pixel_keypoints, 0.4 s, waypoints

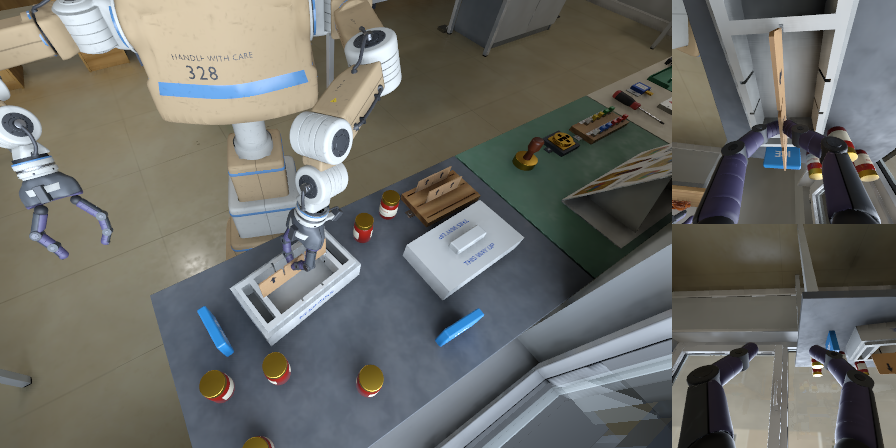R -511 42 651, 23 89 38, 90 -35 27, 60, tips 0 -39 146, 0 38 146. L -91 85 693, -29 67 69, 65 66 -37, 0, tips 0 5 145, 0 -8 145. Base. Camera 741, 2 -57 -82

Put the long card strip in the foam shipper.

R215447500224542499271518501t500500500i500500500 L470505510460564509454554509t500477486i500535477 B500500500
